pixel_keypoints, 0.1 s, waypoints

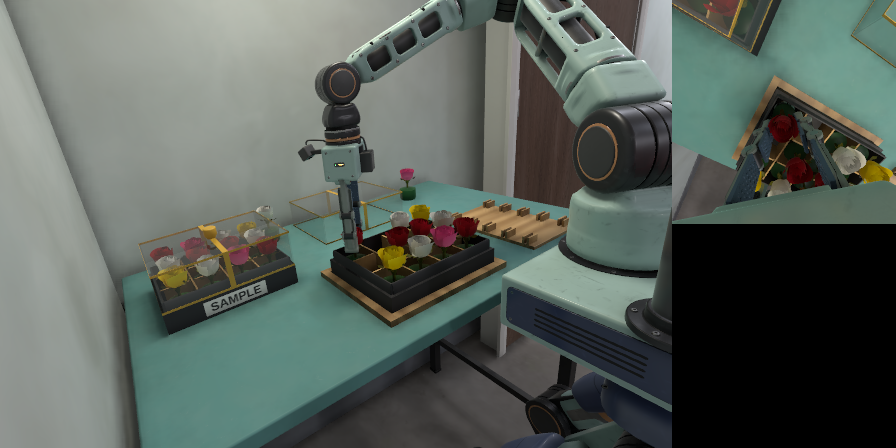R 34 24 718, 12 93 34, 23 -36 90, 38. Base. Camera 371, -12 -93 -35

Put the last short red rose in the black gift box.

R509427499512530482520505515 B500500500
